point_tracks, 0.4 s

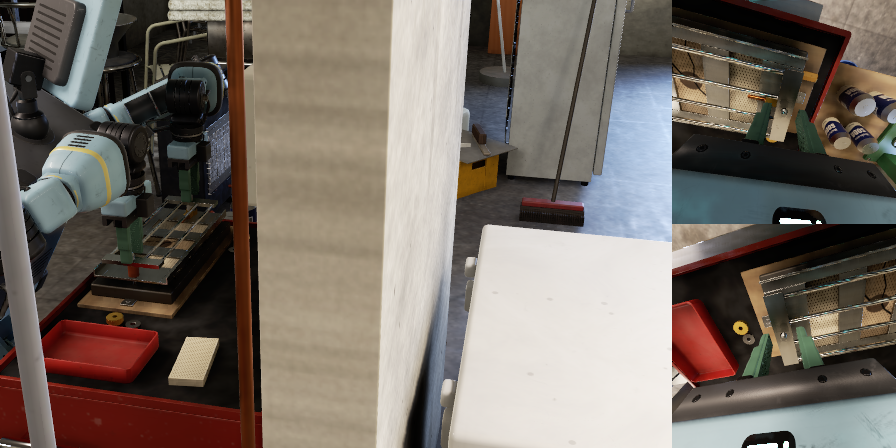R -371 50 1604, -1 91 41, 22 -40 89, 35. L -308 -67 1868, -2 92 40, 22 -39 90, 35. Base. Camera 798, 1 -91 -40
0: (125.2, 189.2, 1.555)
1: (124.3, 257.1, 1.579)
2: (137.2, 244.2, 1.628)
10: (186.6, 137.3, 1.820)
11: (193.9, 187.0, 1.893)
12: (184.4, 196.2, 1.843)
base: (0.000, 0.000, 0.000)

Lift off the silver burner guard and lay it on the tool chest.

0: (125.6, 194.4, 1.559)
1: (127.6, 259.2, 1.594)
2: (134.9, 251.9, 1.622)
10: (187.0, 142.3, 1.824)
11: (192.2, 193.7, 1.885)
12: (187.0, 198.8, 1.858)
